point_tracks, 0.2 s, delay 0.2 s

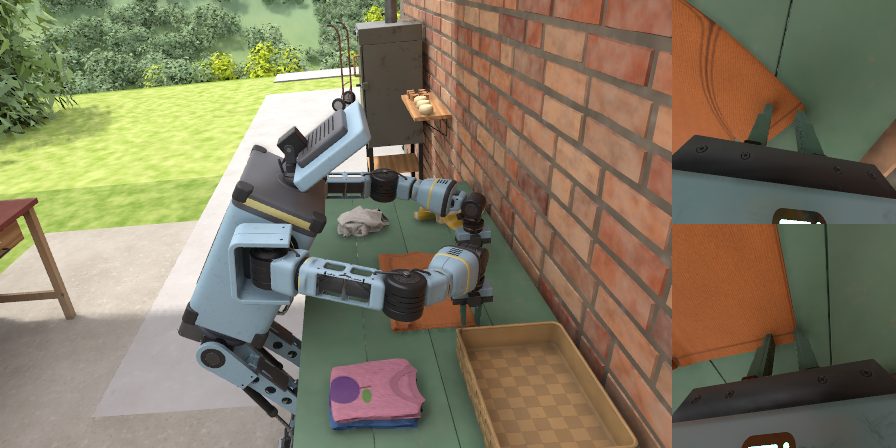R 388 277 1432, 10 89 44, 100 -9 -4, 27. L 469 124 1711, 9 89 45, 100 -9 -2, 31. Base. Camera 1717, -9 -89 -45
0: (470.3, 284.1, 1.378)
1: (461.0, 319.4, 1.432)
2: (477.5, 318.1, 1.431)
10: (472.0, 228.3, 1.657)
11: (478.2, 258.3, 1.711)
12: (463.4, 259.6, 1.712)
base: (0.000, 0.000, 0.000)

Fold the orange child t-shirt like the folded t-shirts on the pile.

0: (470.2, 285.4, 1.380)
1: (462.0, 320.6, 1.434)
2: (476.4, 319.4, 1.433)
10: (471.8, 230.1, 1.660)
11: (476.6, 260.1, 1.714)
12: (464.7, 261.2, 1.715)
